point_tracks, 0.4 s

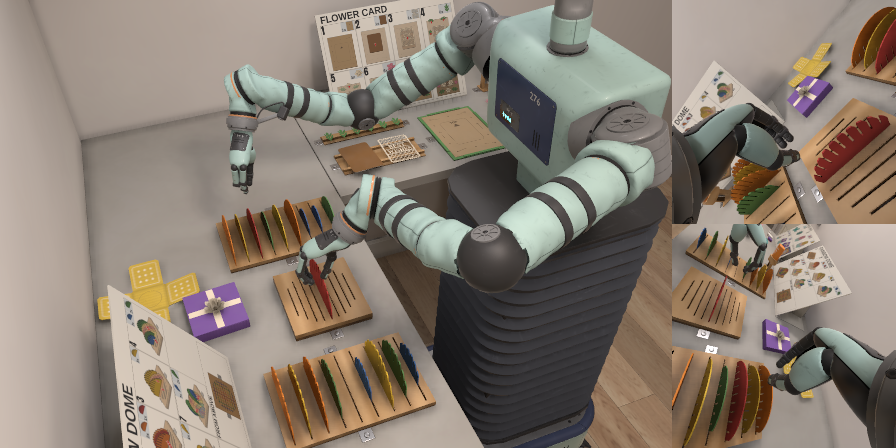R -187 -81 1310, 4 75 66, -23 65 -72, 5, tips 12 26 104, 13 52 105, 5 37 62. L -36 97 1171, -4 76 65, 96 -16 24, 13, tips 12 -27 105, 17 -52 105, 3 -52 106. Base. Camera 972, -4 -75 -66
0: (238.1, 136.4, 1.231)
1: (248.1, 180.7, 1.319)
2: (244.2, 188.0, 1.301)
3: (0.012, 0.026, 0.104)
4: (0.013, 0.052, 0.105)
5: (0.005, 0.037, 0.062)
10: (317.3, 225.9, 1.094)
11: (324.3, 272.8, 1.175)
12: (307.3, 275.9, 1.167)
13: (0.012, -0.027, 0.105)
14: (0.017, -0.052, 0.105)
15: (0.003, -0.052, 0.106)
base: (0.000, 0.000, 0.000)

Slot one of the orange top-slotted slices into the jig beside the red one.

0: (238.2, 136.6, 1.230)
1: (248.2, 180.8, 1.319)
2: (244.2, 188.2, 1.300)
3: (0.012, 0.026, 0.105)
4: (0.012, 0.052, 0.106)
10: (313.1, 271.6, 1.007)
11: (321.7, 318.5, 1.089)
12: (303.5, 322.8, 1.080)
13: (0.012, -0.026, 0.105)
15: (0.003, -0.053, 0.106)
